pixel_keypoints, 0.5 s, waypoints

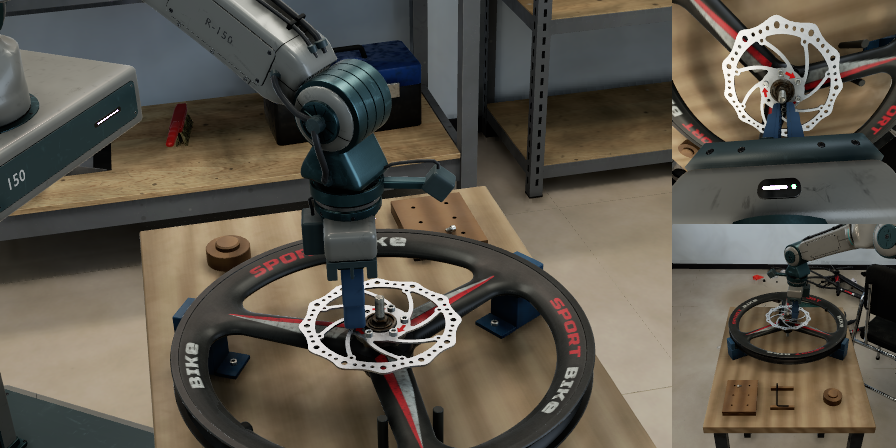R 18 87 1117, 6 86 50, 2 50 -86, 7. Camera 745, -5 -86 -50

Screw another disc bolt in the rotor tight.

R511472501519610506516647495
